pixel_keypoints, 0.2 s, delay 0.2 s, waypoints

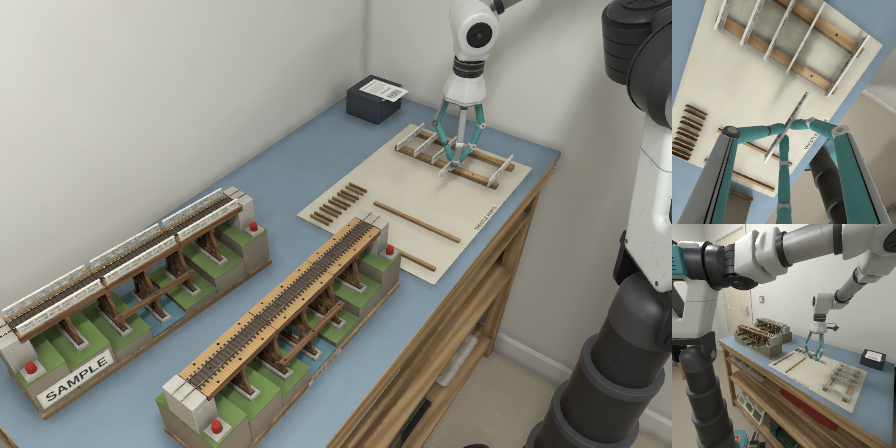R 258 -144 1237, 0 76 65, 80 39 -46, 9, tips 0 -3 199, 12 8 200, -13 8 200. Base. Camera 817, 0 -75 -66

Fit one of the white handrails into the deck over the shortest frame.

R582343381571420388580426391t500508497i497494498m504493498 B500500500
